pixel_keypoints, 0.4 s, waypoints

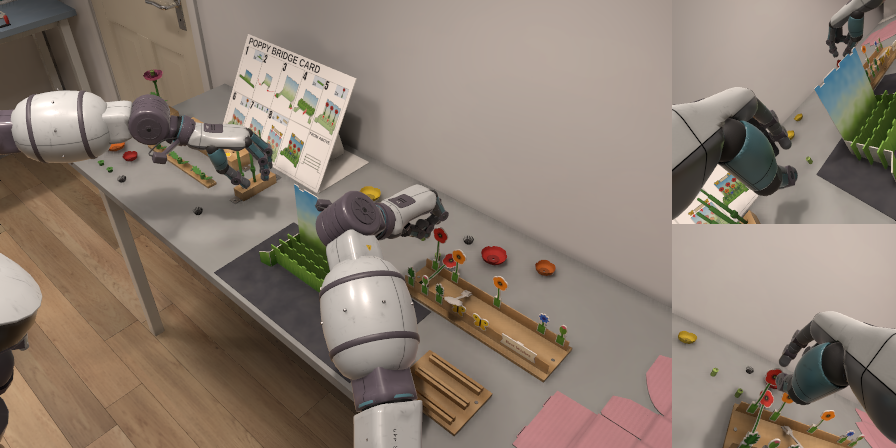R 177 17 1189, 40 51 76, 70 -71 10, 0, tips 24 60 149, 30 94 154, 8 54 93. L -185 -107 1352, 42 65 63, -89 43 14, 26, tips 22 -34 153, 30 -81 155, 5 -81 154. Base. Camera 922, -4 -77 -64

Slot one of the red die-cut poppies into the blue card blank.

R576466504591519504597508504t500500501m500500500 L389368500409433499425422500t500500500m500500500 B500500500
